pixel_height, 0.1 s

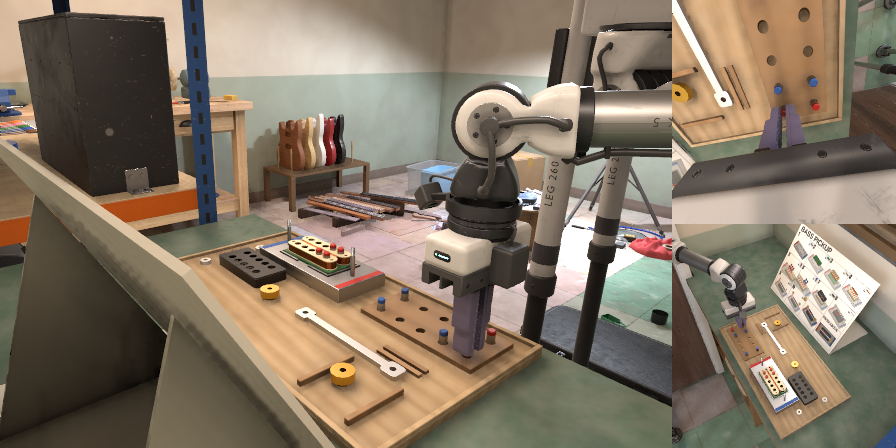R 141 281 461, 0 100 0, 77 0 64, 8. Camera 316, 0 32 95, 100 -1 0

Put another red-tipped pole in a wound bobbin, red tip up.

R468323052500500500492
